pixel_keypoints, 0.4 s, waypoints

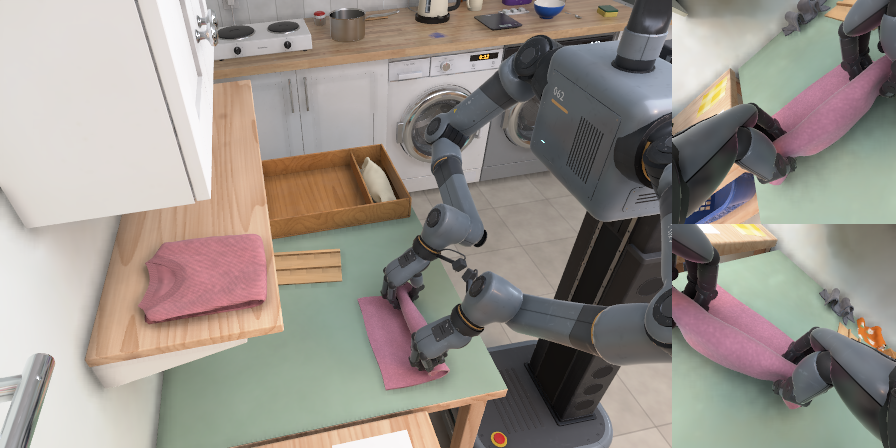R 160 180 1101, 12 77 62, -97 21 -7, 10, tips 17 34 123, 25 61 124, 6 59 123, -14 43 56. L 198 281 979, 11 73 68, 98 -21 6, 11, tips 18 -31 123, 25 -59 124, 6 -58 123, -14 -43 57. Base. Camera 1699, -5 -77 -64

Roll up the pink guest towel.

R549564497569610495560614499t501511497i500496499m500496499r500500500 L577655498595695495586700499t500490497i500504499m500504499r500500500
